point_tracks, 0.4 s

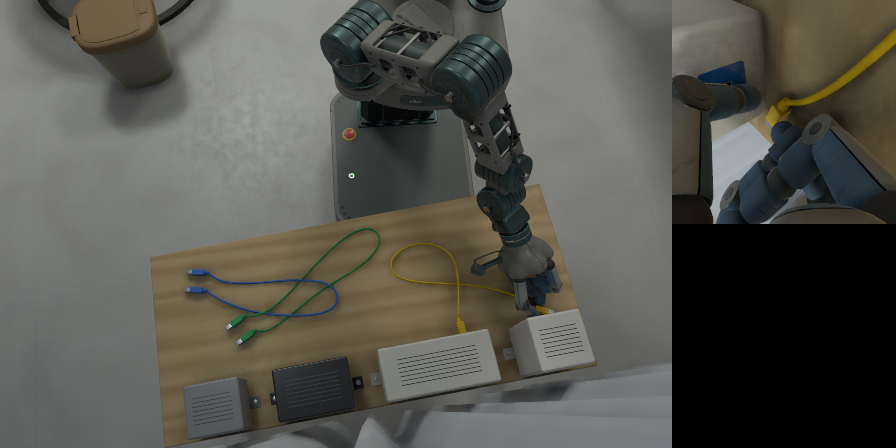R 429 160 1184, 43 82 38, 56 -57 60, 18, tips 0 -39 158, -24 0 96, 0 -2 148, 13 0 127. Base. Camera 1211, -5 -32 -95
0: (522.5, 253.8, 1.138)
1: (536.7, 305.4, 1.172)
2: (542.9, 293.5, 1.195)
3: (0.000, -0.039, 0.158)
4: (-0.024, 0.000, 0.096)
5: (0.000, -0.002, 0.148)
6: (0.013, 0.000, 0.127)
base: (0.000, 0.000, 0.000)

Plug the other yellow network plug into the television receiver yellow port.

0: (521.2, 255.7, 1.147)
1: (535.6, 306.2, 1.183)
2: (541.0, 295.8, 1.203)
4: (-0.024, 0.000, 0.098)
5: (0.000, -0.007, 0.144)
6: (0.014, 0.000, 0.126)
base: (0.000, 0.000, -0.001)
